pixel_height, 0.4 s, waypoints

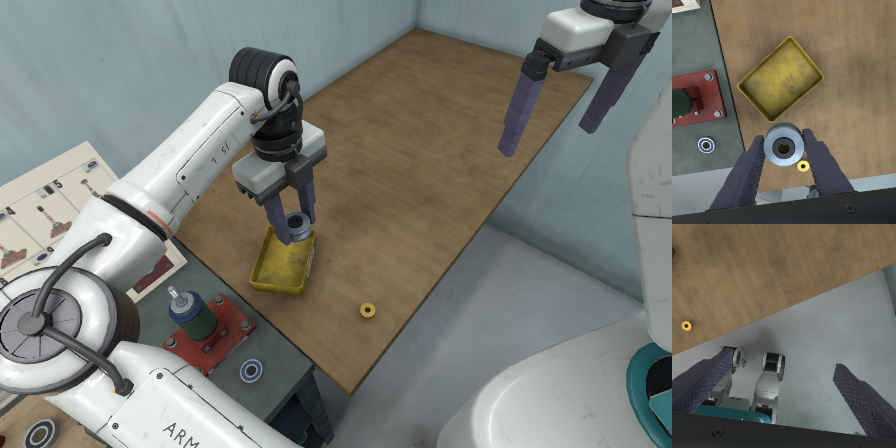R 290 342 428, 0 100 0, 95 0 31, 128. L -93 468 376, 0 100 -1, 67 1 74, 47. Base. Camera 658, -4 78 63, 100 6 0

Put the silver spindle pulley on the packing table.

R549133316500500500500 L334238097501500499490 B500500500
